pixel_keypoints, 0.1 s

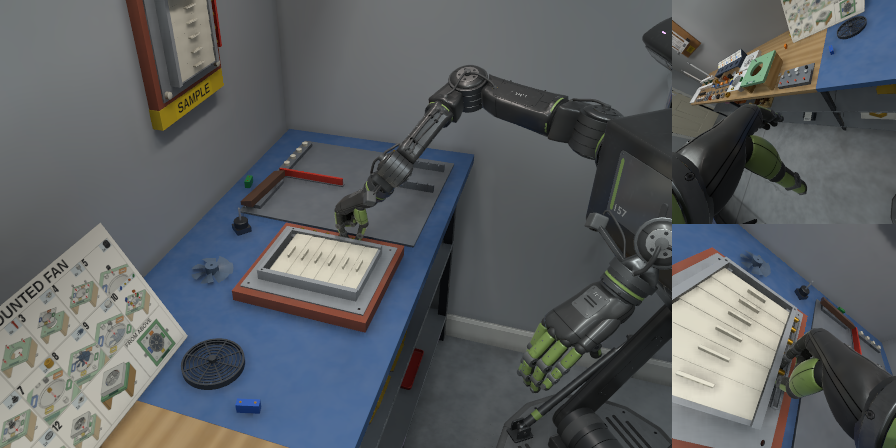R 39 33 1525, 4 86 52, -90 -19 39, 4, tips 13 33 124, 16 60 125, 7 43 66, -10 40 58, -21 39 54. L 325 199 907, 4 83 56, 95 -21 24, 96, tips 15 12 123, 21 -106 124, 4 -106 125, -13 -107 122, -28 -104 102. Base. Camera 1744, -3 -83 -56

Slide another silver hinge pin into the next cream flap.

R514440499521507498510503499t501500500i500500500m500500500r500500500l500500501 L737609500 B500500500
